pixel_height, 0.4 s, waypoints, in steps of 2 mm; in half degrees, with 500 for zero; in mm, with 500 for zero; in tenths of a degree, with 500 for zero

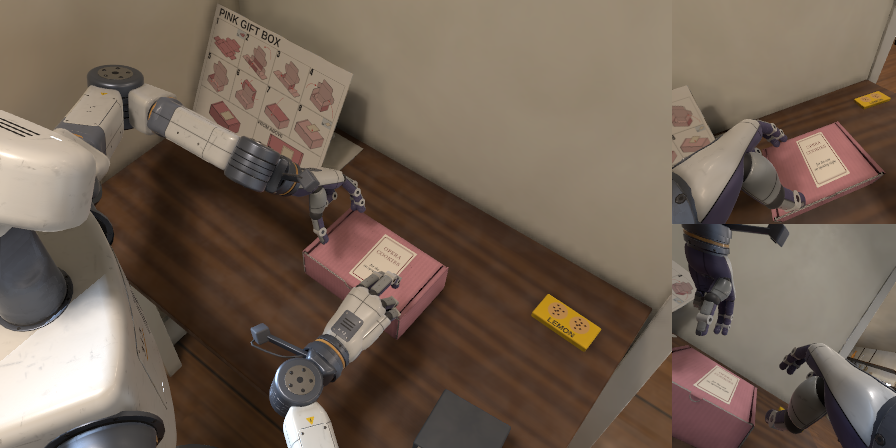R 60 932 563, 47 67 57, 44 -74 51, 62, tips 15 8 124, 24 85 125, 7 86 125, -10 40 66, -21 39 59. L -2 934 734, 31 91 -26, -64 0 -77, 79, tips 15 0 125, 24 -94 126, 6 -94 126, -10 -40 66, -21 -39 60. Base. Camera 1866, -1 79 61, 100 1 0

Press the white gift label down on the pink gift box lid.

R378301467500500500499t500500500i500500500m500500500r500500499l500500500 L345196493500500500504t500502500i500498500m500498500r500500500l500500500 B500500500
